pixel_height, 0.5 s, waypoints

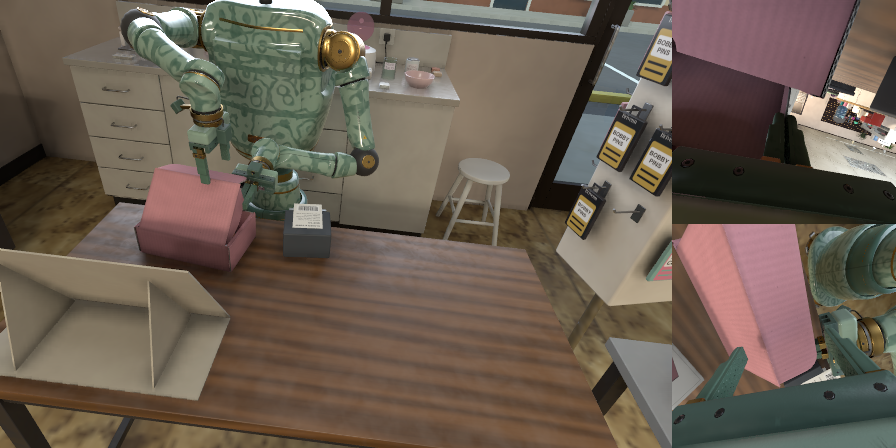R -251 475 889, 2 99 12, 24 -12 96, 95. L -188 566 877, -17 19 -97, 99 8 -15, 2. Base. Camera 686, 5 57 82, 100 -8 0

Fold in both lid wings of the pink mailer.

R217178179497499500488 L242202119500500500523 B500500500
